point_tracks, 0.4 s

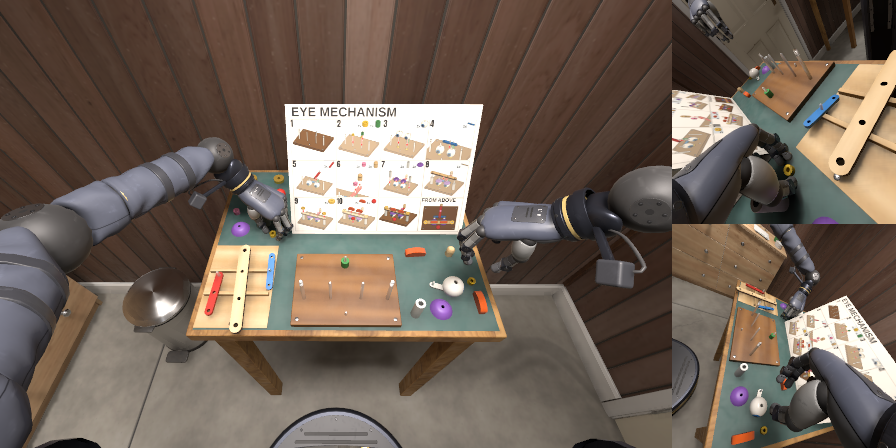R 248 62 507, 0 62 79, -87 -40 31, 29, tips 15 25 125, 23 68 126, 6 69 126, -10 41 66, -22 39 59. L -157 19 742, 0 62 79, -94 -28 22, 23, tips 15 -28 124, 23 -66 126, 6 -66 125, -10 -40 66, -22 -39 60. Base. Head 0 52. Camera 1472, 0 -61 -79
0: (516.5, 214.4, 0.413)
1: (497.5, 266.2, 0.500)
2: (468.0, 253.6, 0.515)
3: (0.015, 0.025, 0.125)
4: (0.023, 0.068, 0.126)
5: (0.006, 0.069, 0.126)
6: (-0.010, 0.041, 0.066)
7: (-0.022, 0.039, 0.059)
10: (262.1, 197.6, 0.648)
11: (263.8, 228.4, 0.747)
12: (279.2, 233.2, 0.738)
13: (0.015, -0.028, 0.124)
14: (0.023, -0.066, 0.126)
15: (0.006, -0.066, 0.125)
16: (-0.010, -0.040, 0.066)
17: (-0.022, -0.039, 0.060)
base: (0.000, 0.000, 0.000)
head: (0.001, 0.909)

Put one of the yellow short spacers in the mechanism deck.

0: (516.1, 214.4, 0.413)
1: (497.2, 266.2, 0.500)
2: (467.8, 253.7, 0.515)
3: (0.015, 0.024, 0.125)
7: (-0.022, 0.040, 0.059)
10: (262.1, 197.7, 0.648)
11: (266.1, 229.2, 0.746)
12: (276.7, 232.5, 0.739)
13: (0.015, -0.034, 0.124)
14: (0.023, -0.056, 0.125)
15: (0.006, -0.058, 0.125)
17: (-0.021, -0.039, 0.060)
head: (0.000, 0.907)
